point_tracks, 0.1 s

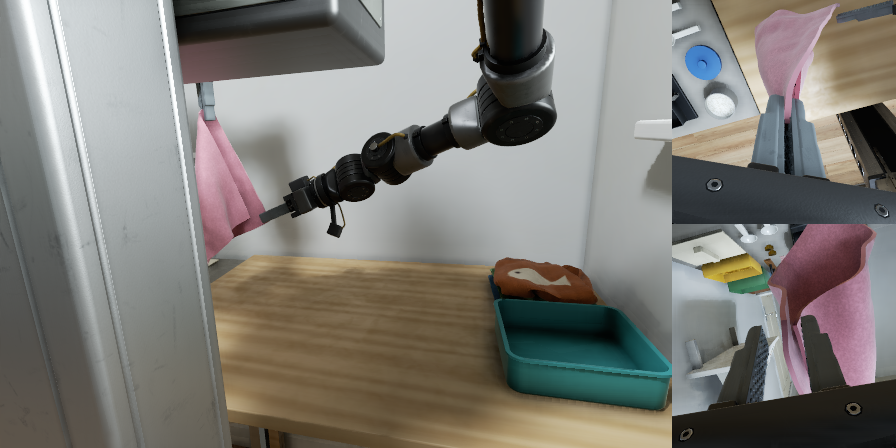R -144 -20 836, -87 34 36, -29 24 -93, 27. L -260 -222 783, 5 97 24, 69 14 -71, 3. Base. Camera 388, -5 -97 -24
0: (315.9, 193.5, 0.793)
1: (273.6, 211.7, 0.858)
2: (263.9, 216.4, 0.814)
10: (199.3, 50.4, 0.754)
11: (209.7, 113.6, 0.775)
12: (204.6, 114.3, 0.791)
base: (0.000, 0.000, 0.000)

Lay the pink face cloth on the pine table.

0: (312.0, 194.8, 0.796)
1: (270.1, 212.8, 0.861)
2: (260.3, 217.5, 0.817)
10: (199.3, 50.4, 0.754)
11: (209.3, 113.6, 0.776)
12: (204.9, 114.2, 0.790)
